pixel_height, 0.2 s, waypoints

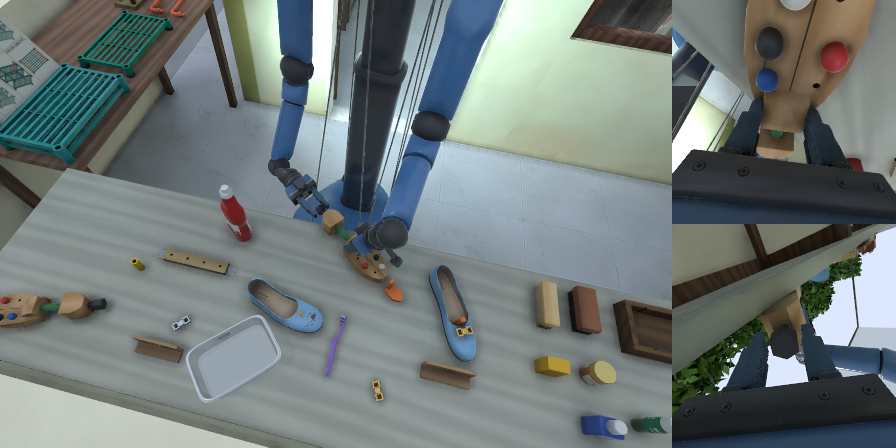R -8 952 613, 64 0 -77, 76 -16 63, 40. L 102 926 482, -29 89 35, -77 0 -63, 48. Base. Camera 980, 4 86 51, 100 -5 0

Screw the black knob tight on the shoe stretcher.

R318208028501500499460 L355242054499498500490 B500500500
